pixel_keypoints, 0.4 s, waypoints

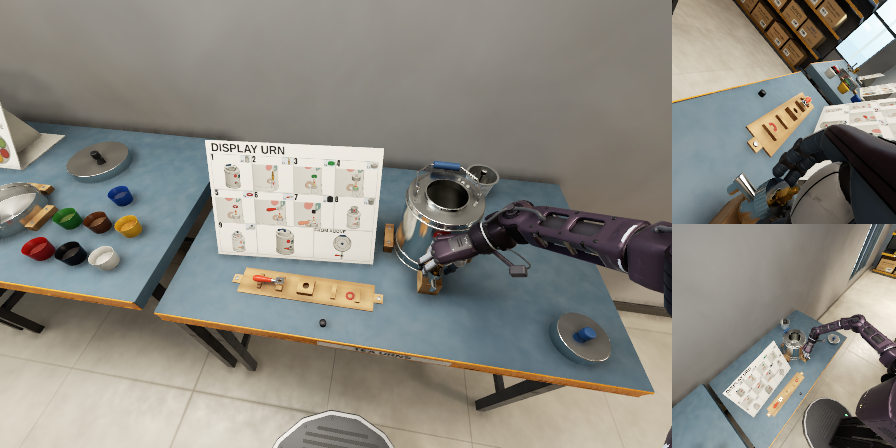R 227 106 659, -9 58 81, -100 -3 -9, 36, tips 13 15 105, 20 64 106, 6 64 105, -8 34 56, -18 33 50. Base. Camera 677, 0 -63 -78

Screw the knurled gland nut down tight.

R620526501608569500589568503t500505500i500494500m500495500r500500500l499500499 B500500500
